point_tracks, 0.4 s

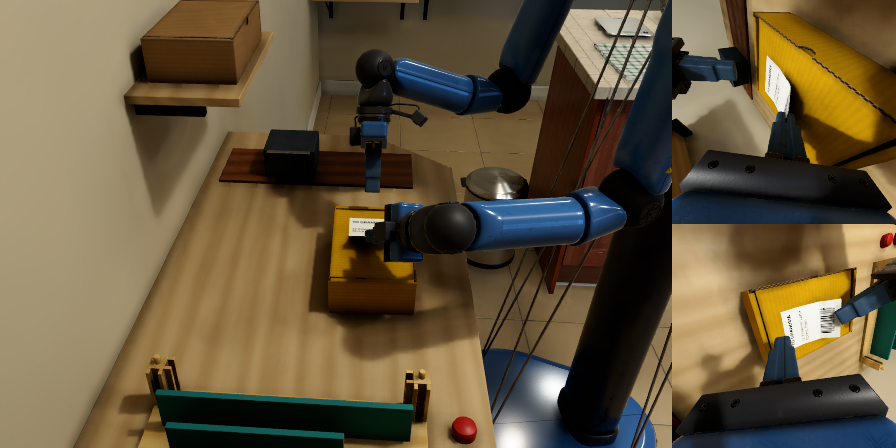R 71 -73 1196, -2 99 12, -4 12 -99, 0. L 69 22 1094, -44 7 90, -3 100 -9, 0. Base. Camera 755, 0 -82 -57
0: (372.8, 123.0, 1.182)
1: (371.3, 185.1, 1.206)
2: (371.5, 185.7, 1.186)
10: (410.5, 231.4, 0.986)
11: (373.6, 241.0, 1.093)
12: (373.8, 229.7, 1.095)
base: (0.000, 0.000, 0.000)

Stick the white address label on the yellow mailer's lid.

0: (372.3, 154.3, 1.156)
1: (370.7, 217.0, 1.180)
2: (370.9, 218.2, 1.160)
10: (410.5, 234.2, 0.990)
11: (373.7, 248.7, 1.095)
12: (373.8, 237.5, 1.099)
